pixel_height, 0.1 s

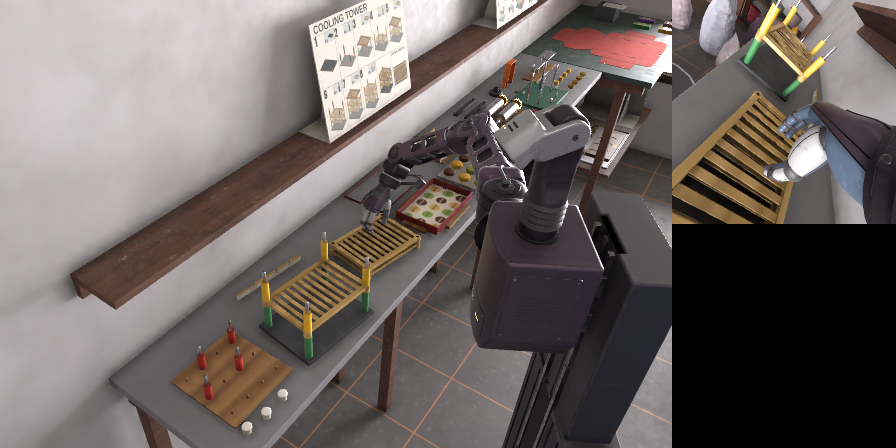R 122 998 1286, -1 100 0, -74 0 -67, 47, tips 12 9 105, 20 69 105, 6 69 105, -8 34 55, -18 33 50. Base. Camera 1090, 0 61 79, 100 -1 0

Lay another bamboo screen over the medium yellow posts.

R375227083500500500499t500500500i500500500m500500500r500500500l501500499 B500500500
